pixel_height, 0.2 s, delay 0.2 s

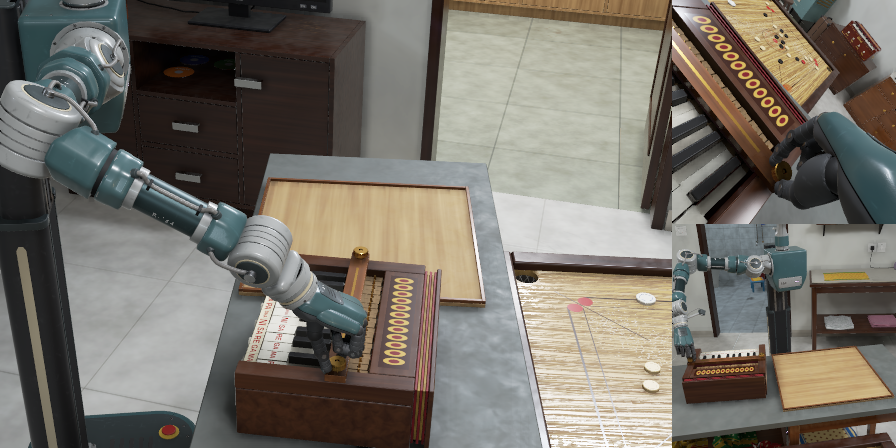R 20 814 1066, 1 100 -1, 98 -1 21, 3, tips 6 32 125, 25 56 126, 6 45 69, -10 42 62, -22 41 56. Base. Camera 960, 1 49 87, 100 -2 0

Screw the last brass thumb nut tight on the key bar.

R335358146500500500497t512511496i492493497m500500499r500500500l500500500 B500500501
